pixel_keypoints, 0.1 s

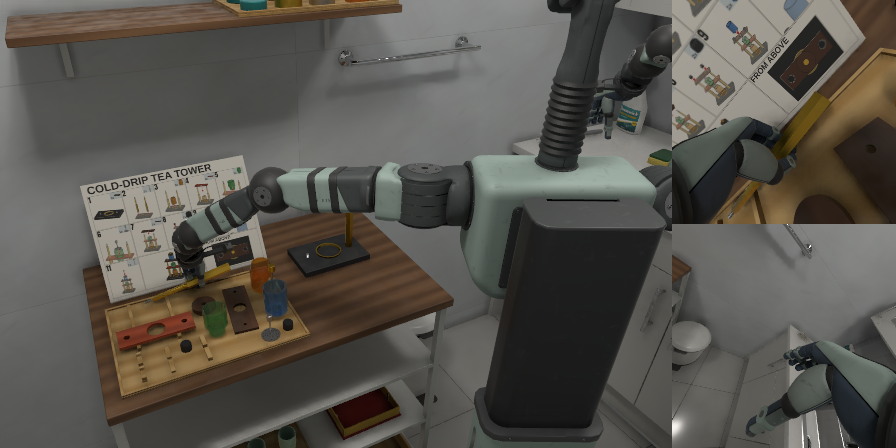R 608 -224 1242, 0 86 52, 1 -52 86, 81, tips 13 -10 103, 18 89 104, 3 90 105, -11 90 102. L -345 157 1378, 13 90 42, 45 32 -83, 0, tips 14 -38 100, 19 -47 103, 5 -45 102, -8 -34 52. Base. Camera 879, 0 -85 -52

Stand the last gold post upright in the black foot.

R774277500769366500752343500 L355514492366579491364574491t499496499i499506498m500503499r500500498 B500500500
